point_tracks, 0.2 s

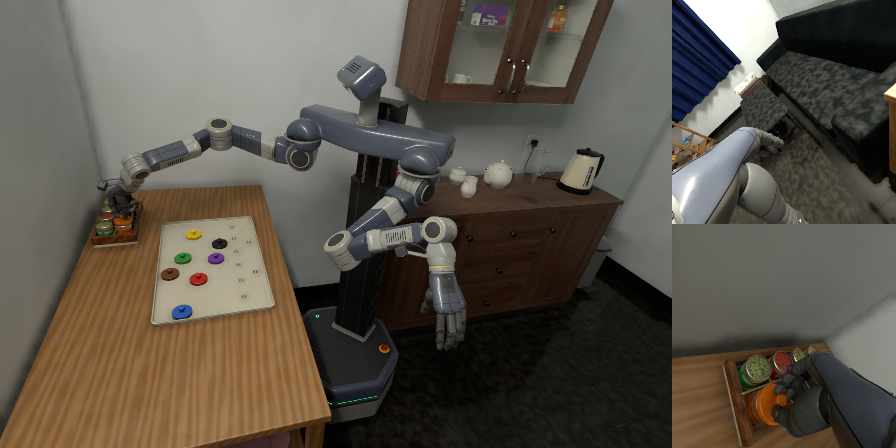R -743 -31 1337, -8 86 50, -85 -32 41, 10, tips 15 34 124, 24 59 125, 6 59 125, -10 43 56, -22 42 51. L 238 252 943, -9 86 51, -17 -52 84, 96, tips 15 12 123, 21 -106 124, 4 -106 125, -13 -107 122, -28 -104 102. Base. Camera 817, 9 -86 -50
0: (114.2, 182.5, 1.277)
1: (124.1, 215.4, 1.331)
2: (118.7, 212.7, 1.343)
3: (0.015, 0.034, 0.124)
4: (0.024, 0.059, 0.125)
5: (0.006, 0.059, 0.125)
6: (-0.010, 0.043, 0.056)
7: (-0.022, 0.042, 0.051)
10: (443.5, 287.8, 0.882)
11: (423.3, 308.9, 0.991)
12: (441.6, 344.0, 0.894)
13: (0.015, 0.012, 0.123)
14: (0.021, -0.106, 0.124)
15: (0.004, -0.106, 0.125)
16: (-0.013, -0.107, 0.122)
17: (-0.028, -0.104, 0.102)
base: (0.000, 0.000, 0.000)

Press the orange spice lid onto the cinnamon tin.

0: (113.6, 182.8, 1.277)
1: (122.6, 215.1, 1.333)
2: (119.0, 213.3, 1.341)
3: (0.015, 0.044, 0.121)
4: (0.023, 0.055, 0.123)
5: (0.006, 0.053, 0.123)
7: (-0.021, 0.041, 0.052)
10: (443.6, 287.9, 0.882)
11: (423.3, 308.9, 0.991)
12: (441.7, 344.0, 0.894)
